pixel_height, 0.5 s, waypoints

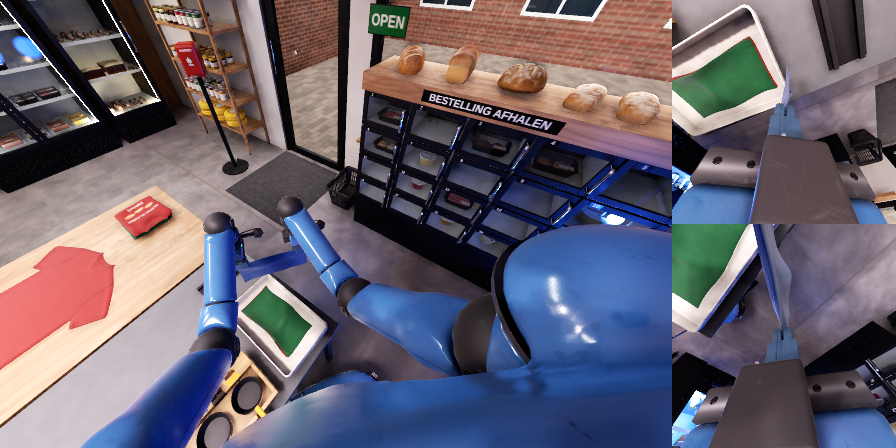R -138 712 471, 0 100 1, -31 -1 95, 2. L -331 712 407, 0 100 1, -32 -1 95, 2. Base. Camera 903, 0 77 64, 100 0 0

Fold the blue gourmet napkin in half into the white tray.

R296265183506523501498 L239271183505523501498 B500500500
